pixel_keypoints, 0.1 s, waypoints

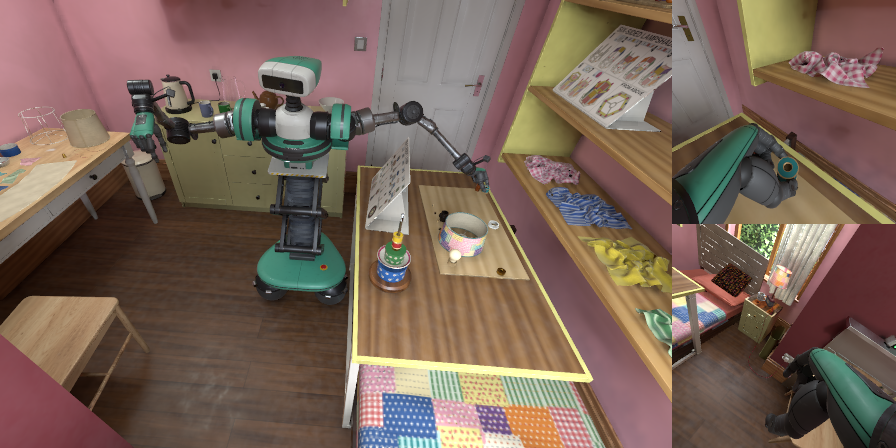R -614 -246 1115, 13 76 63, 3 63 -77, 39, tips 15 10 125, 15 83 126, 6 44 74, -10 40 66, -21 39 59. L 741 -180 1578, 46 85 27, -58 52 -63, 15, tips 15 -25 124, 16 -67 126, 6 -44 69, -10 -40 61, -21 -40 55. Base. Camera 1705, 3 -77 -64

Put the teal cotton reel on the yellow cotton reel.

R306344500328387504320401497t500500500i500501500m500500500r500500500l501500500 L639397438647435439649432433t501488497i501512497m500500496r500500496l500500498 B500500500
